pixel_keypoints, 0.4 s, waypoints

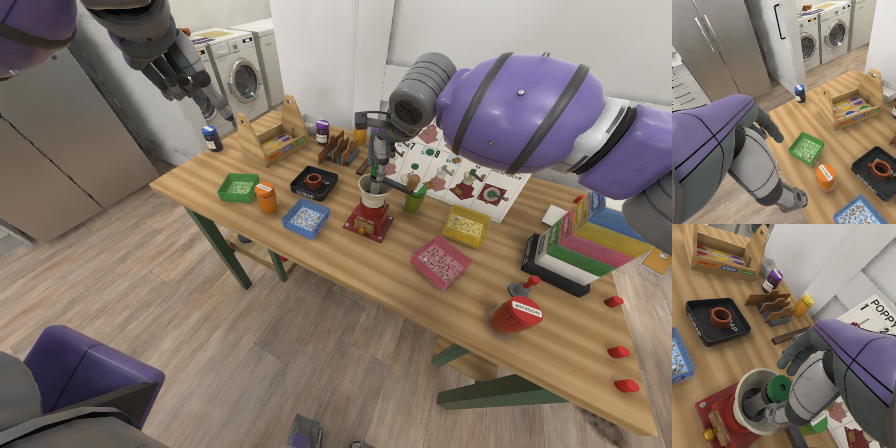R 96 -129 522, 0 66 75, -7 -75 65, 45, tips 15 17 124, 24 77 125, 7 76 125, -10 40 66. L -197 -188 352, 21 41 89, 77 49 -41, 44, tips 15 -6 124, 15 -87 125, 6 -43 74, -10 -40 66. Base. Head 18 49. Camera 502, 0 -65 -76

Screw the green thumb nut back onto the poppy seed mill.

R548336501546426507535405495t500500500i500500500m500500500r500500500 L296176500386330497362311503t500500500m500500500r500499500 B500500500
